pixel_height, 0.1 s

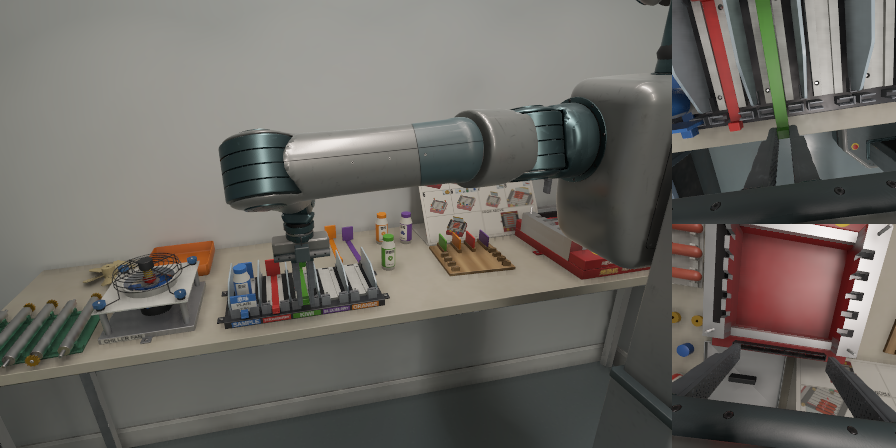R 737 431 1274, 0 100 0, -98 0 -18, 128. L -104 536 840, 0 100 0, 98 0 17, 17. Base. Camera 601, -2 38 93, 100 6 0

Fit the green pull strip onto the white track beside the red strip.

R565186169500500500500 L305298063501500500483 B500500500
